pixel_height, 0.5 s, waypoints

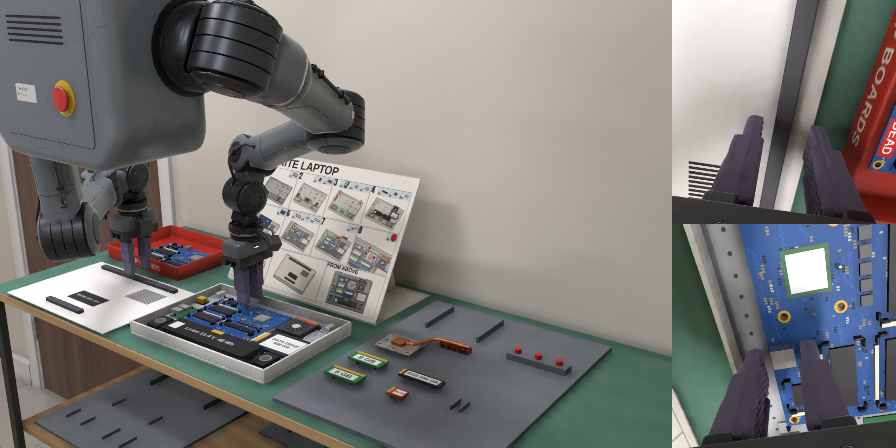R -185 627 1542, -1 100 0, -61 0 -79, 26. L -455 628 1730, -1 100 0, 64 0 77, 32. Base. Camera 671, -1 30 95, 100 2 0

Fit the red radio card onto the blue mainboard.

R274295071500500500503 L137264043 B500500500
